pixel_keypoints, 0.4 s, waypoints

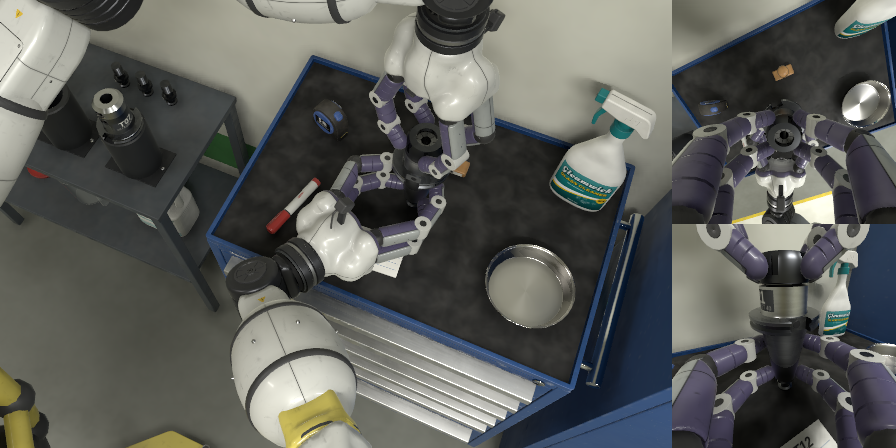R 135 -67 1087, 75 -51 41, 65 68 -34, 52, tips 30 -38 234, 29 40 234, -29 31 233, -29 -29 232. L 141 -133 964, 2 43 90, 67 66 -33, 28, tips 31 26 233, 29 -27 233, -29 -28 233, -29 29 233. Camera 1987, -1 -43 -90

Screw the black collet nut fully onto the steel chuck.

R526493500564425498587457502t500531488i501458484m501471489r501530487 L599299499589385500588358498t499482493i500528488m500528488r500470488
